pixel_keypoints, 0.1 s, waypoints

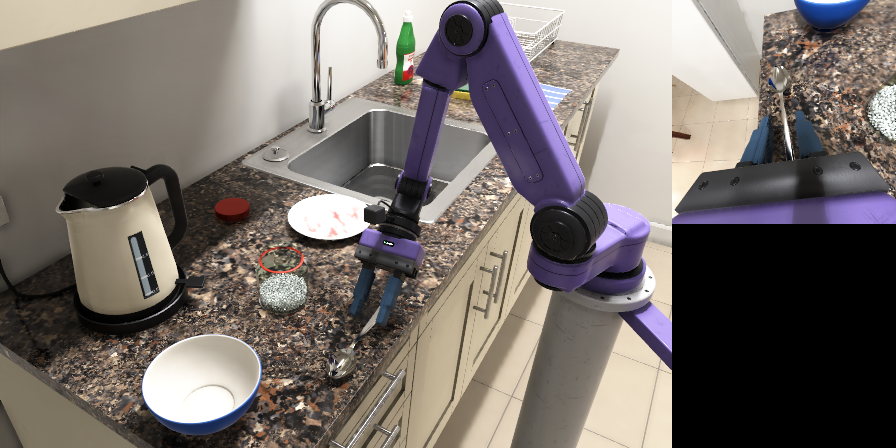R 52 136 873, -34 92 -19, -89 -25 39, 33. Camera 624, 0 -84 -54

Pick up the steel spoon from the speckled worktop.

R558534504548649506517633506
